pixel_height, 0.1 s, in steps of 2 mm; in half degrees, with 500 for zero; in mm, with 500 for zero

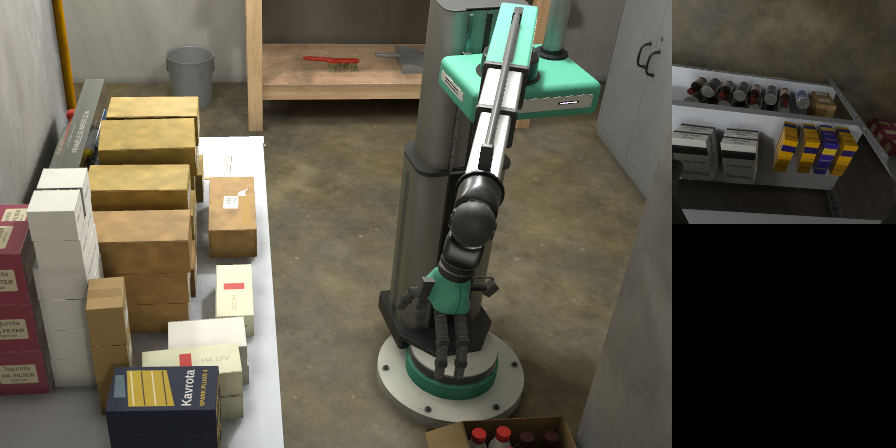R 203 984 1099, -20 98 -6, 27 -1 -96, 126, tips 18 -92 134, 18 92 135, -18 92 135, -18 -92 135. Camera 1962, 2 56 83, 100 -4 0

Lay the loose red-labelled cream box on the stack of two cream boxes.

R411336491489542504500t500500500i500500500m500500500r500500500
